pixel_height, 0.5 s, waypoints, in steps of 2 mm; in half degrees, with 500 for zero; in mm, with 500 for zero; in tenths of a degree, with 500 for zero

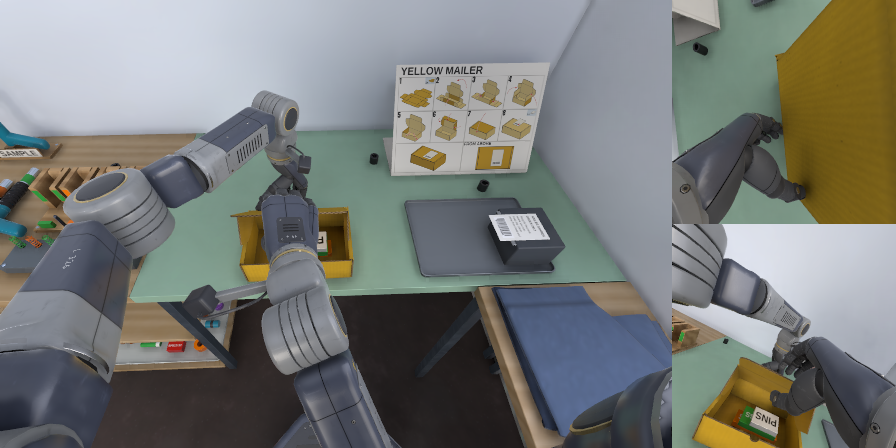R -101 393 309, -26 79 55, -4 -58 82, 33, tips 15 23 125, 21 71 125, 4 71 126, -12 72 121, -27 73 109. L -138 546 485, -52 79 -31, -64 -61 -48, 84, tips 15 3 124, 21 -97 126, 4 -96 125, -12 -96 122, -27 -96 107. Base. Camera 1400, 0 78 62, 100 0 0

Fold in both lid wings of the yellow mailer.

R272223504501500500501t500500500i500500500m500500500r500499501l500500499 L277206427501499500499t500500500i500500500m500500500r500500500l500499499 B500501500
